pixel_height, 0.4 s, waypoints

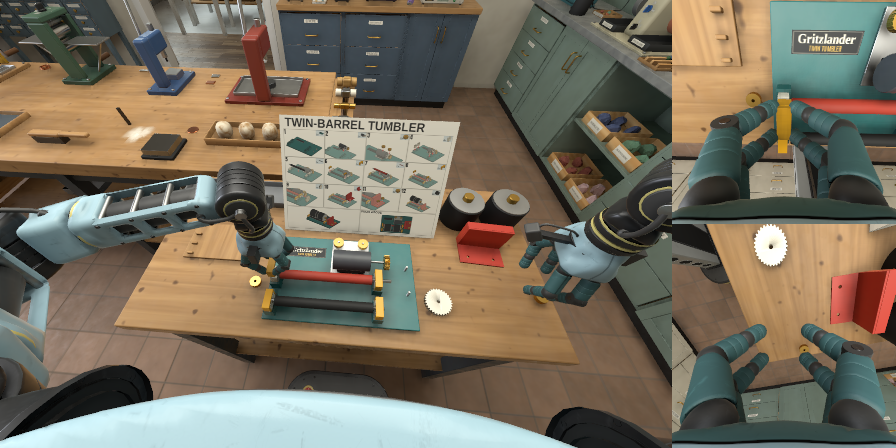R 361 407 173, 0 100 0, 29 0 96, 35, tips 19 -26 131, 19 26 131, -19 26 131, -19 -26 131. L -141 478 240, -2 100 0, 100 2 -7, 9, tips 18 13 130, 19 -12 131, -19 -13 130, -19 12 131. Base. Camera 582, 0 81 58, 100 0 0

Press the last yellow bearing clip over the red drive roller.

R539277175500500500499t500500500i500500500m500500500r500500500 L271264089499500502491t500474485i500542465m500541467r500459469 B500500500
